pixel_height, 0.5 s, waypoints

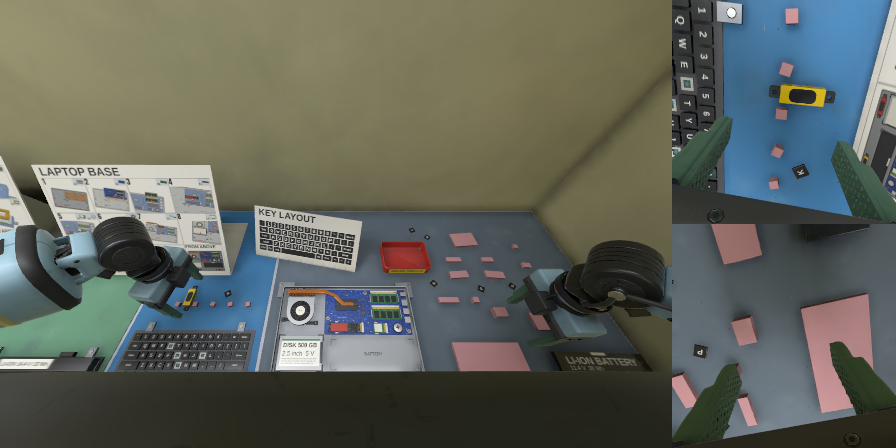R 395 493 147, 0 100 0, 0 0 -100, 75. L -356 523 216, 0 100 -1, 13 1 99, 84. Base. Head 0 50. Camera 586, 0 77 64, 100 0 0

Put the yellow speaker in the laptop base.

R524319092500500500500 L180290052500485501500 B500500500 E500500
